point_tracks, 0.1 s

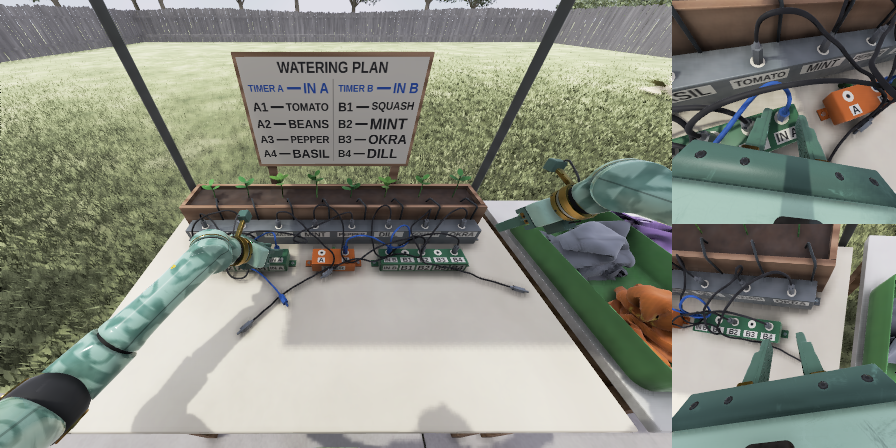R 426 1 550, -16 30 94, 94 -24 24, 34. L -184 75 656, 35 9 93, 87 34 -36, 34. Base. Head 0 43. Camera 573, 0 -73 -68
0: (562.7, 205.1, 0.438)
1: (499.8, 226.2, 0.544)
2: (516.4, 220.9, 0.557)
10: (241.8, 249.7, 0.544)
11: (279.3, 252.3, 0.646)
12: (265.1, 245.2, 0.665)
base: (0.000, 0.000, 0.000)
head: (-0.002, 0.750)

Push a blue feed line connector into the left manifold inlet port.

0: (562.8, 205.2, 0.437)
1: (499.9, 226.2, 0.544)
2: (516.4, 221.0, 0.556)
10: (232.5, 247.8, 0.510)
11: (272.8, 251.2, 0.614)
12: (257.7, 244.1, 0.632)
